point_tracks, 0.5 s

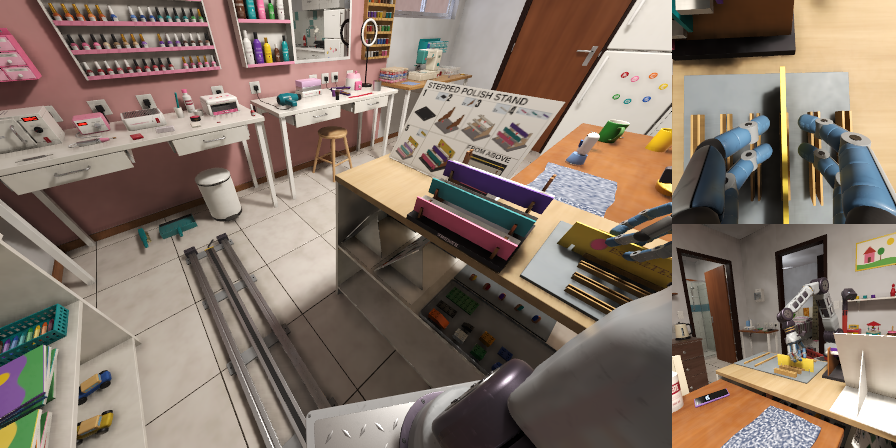R 598 38 461, -21 53 82, 78 -42 47, 30, tips 18 -23 147, 18 24 147, -18 24 146, -18 -22 147. Base. Camera 407, 0 -75 -66
0: (720.0, 207.1, 0.362)
1: (623.5, 247.3, 0.449)
2: (627.6, 236.0, 0.473)
3: (0.018, -0.023, 0.147)
4: (0.018, 0.024, 0.147)
5: (-0.018, 0.024, 0.146)
6: (-0.018, -0.022, 0.147)
base: (0.000, 0.000, 0.000)

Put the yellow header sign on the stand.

0: (710.3, 213.9, 0.371)
1: (618.4, 250.0, 0.462)
2: (621.2, 242.7, 0.478)
3: (0.018, -0.013, 0.147)
4: (0.018, 0.014, 0.147)
5: (-0.018, 0.015, 0.146)
6: (-0.018, -0.011, 0.147)
